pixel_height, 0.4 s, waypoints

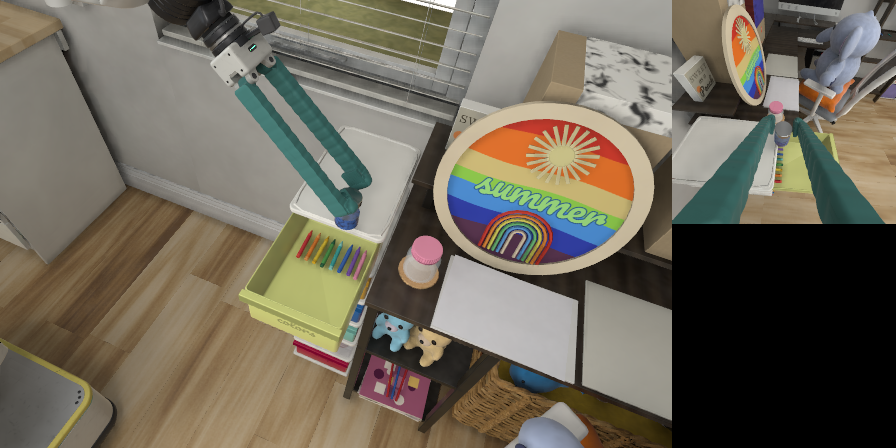R 62 558 521, 64 71 -28, -40 -1 -92, 47. Camera 774, 5 78 62, 100 -7 0

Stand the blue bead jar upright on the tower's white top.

R355157212500499499488
